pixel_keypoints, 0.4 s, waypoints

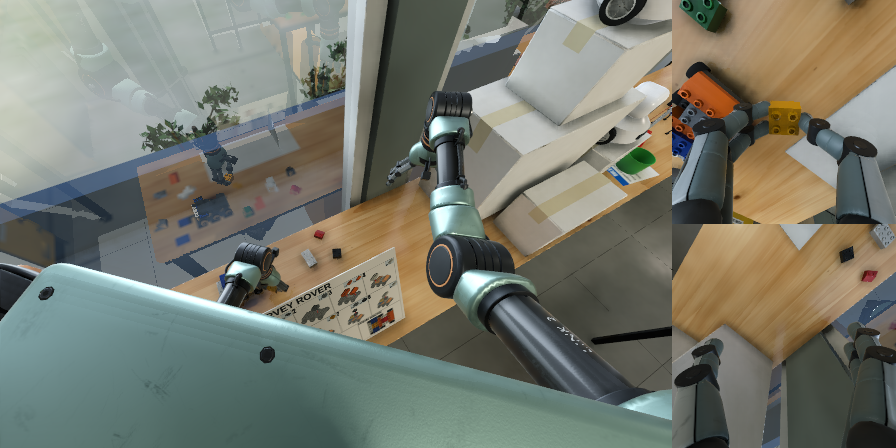R 221 -110 742, 0 49 87, -97 -21 12, 126, tips 0 -75 146, 12 74 147, -12 74 147. L -201 197 864, 0 48 87, 93 32 -17, 25, tips 0 22 145, 12 -21 146, -12 -20 146. Base. Camera 928, 0 -49 -87

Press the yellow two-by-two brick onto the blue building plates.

R591392500606446500553431500 L388566473407584482396587470t500473488i500522492m500522491 B500500500
